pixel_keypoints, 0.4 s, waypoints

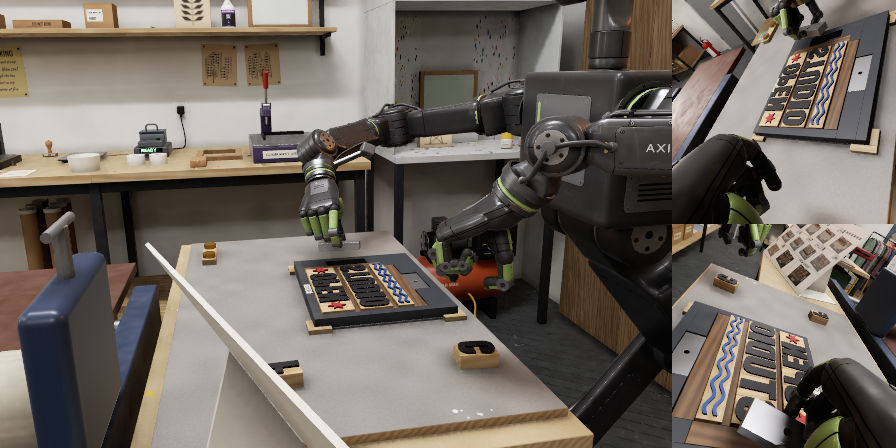R 7 46 1072, 23 97 7, -13 10 -99, 13, tips 17 27 107, 18 66 107, 6 44 63, -10 42 57, -22 41 51. L 176 84 757, 2 97 26, 82 13 -55, 21, tips 16 -22 107, 17 -71 108, 6 -44 74, -10 -40 66, -21 -39 59. Base. Camera 386, -2 -97 -26

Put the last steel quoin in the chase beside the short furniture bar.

R493451515510540514512542526t500508496i501491496m500500500r500500500l501499501 L636462500649599498616589502t500500500m500500499r500500499l500500500 B500500500
